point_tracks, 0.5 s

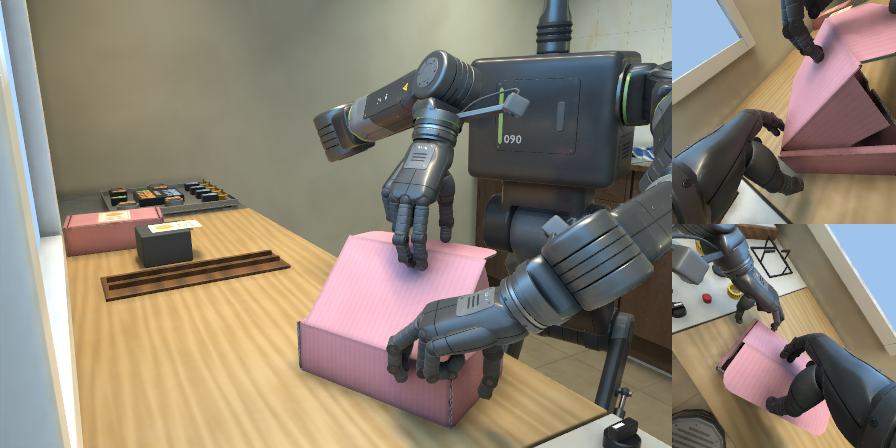R 128 30 720, 15 91 39, -60 39 -69, 65, tips 15 7 124, 23 87 125, 7 87 125, -10 40 66, -21 39 60. L 122 174 611, -8 87 49, 96 20 -20, 78, tips 15 0 124, 23 -93 125, 6 -93 125, -10 -40 66, -21 -39 60. Base. Camera 1223, -3 -97 -24
0: (422.9, 159.8, 0.673)
1: (444.9, 232.4, 0.749)
2: (414.4, 259.1, 0.691)
3: (0.015, 0.007, 0.124)
4: (0.023, 0.087, 0.125)
5: (0.007, 0.087, 0.125)
6: (-0.010, 0.040, 0.066)
7: (-0.021, 0.039, 0.060)
10: (462.8, 290.9, 0.553)
11: (486.4, 387.3, 0.601)
12: (399.9, 365.4, 0.621)
13: (0.015, 0.000, 0.124)
14: (0.023, -0.093, 0.125)
15: (0.006, -0.093, 0.125)
16: (-0.010, -0.040, 0.066)
17: (-0.021, -0.039, 0.060)
base: (0.000, 0.000, 0.000)

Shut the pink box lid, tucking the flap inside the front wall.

0: (422.2, 188.3, 0.682)
1: (439.2, 264.6, 0.749)
2: (407.9, 287.0, 0.687)
5: (0.006, 0.087, 0.126)
6: (-0.010, 0.041, 0.066)
10: (462.7, 290.1, 0.553)
11: (486.3, 386.6, 0.602)
12: (400.1, 364.7, 0.621)
14: (0.024, -0.093, 0.125)
